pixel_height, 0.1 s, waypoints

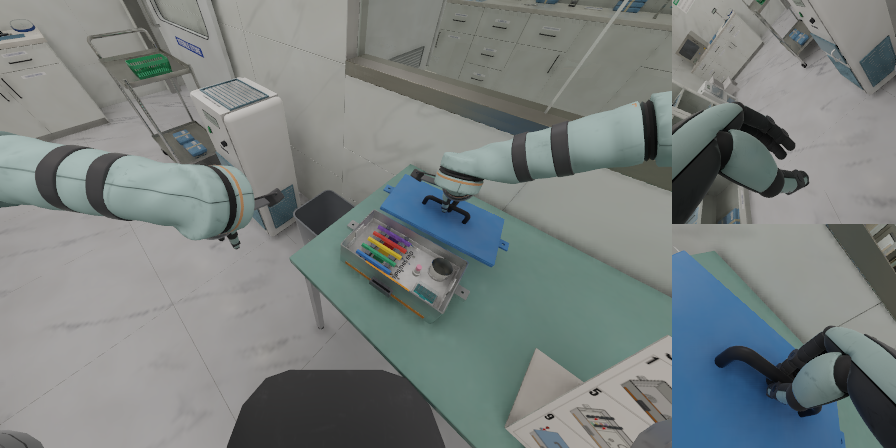R 286 430 396, 1 100 1, 73 -1 68, 0, tips 12 34 104, 18 42 105, 3 43 104. L -204 354 245, 0 100 -1, 76 0 -65, 24, tips 12 -21 105, 18 -57 105, 4 -57 105. Base. Head 0 44. Camera 580, 0 78 62, 100 0 0

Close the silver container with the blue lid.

R431218150499505501500t503511496i499491496m500499499 L228238226500500500501t500501499i500501500m500500500 B500499501 E502499
